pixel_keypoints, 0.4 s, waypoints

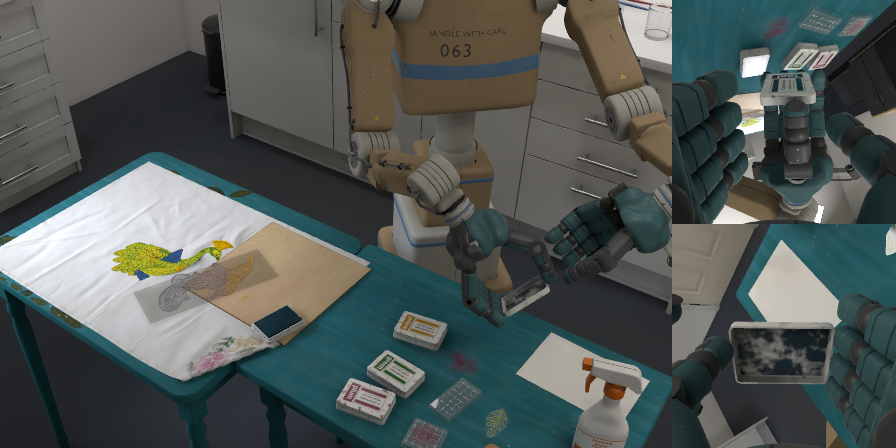R 340 123 1437, 62 76 19, -77 55 32, 91, tips 0 -61 180, 43 56 184, 14 56 184, -14 56 184, -43 56 184. L 436 68 1416, -76 55 33, -17 32 -93, 76, tips 0 53 180, 43 -49 183, 14 -49 183, -14 -49 183, -43 -49 183. Camera 1147, -1 -80 -60

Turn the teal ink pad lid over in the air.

R643524500702576502658616498t500509500i500496500m500496500r500496500l500496500 L771539512714603509714578513t500500500i500500500m500499500r500500500l500500500
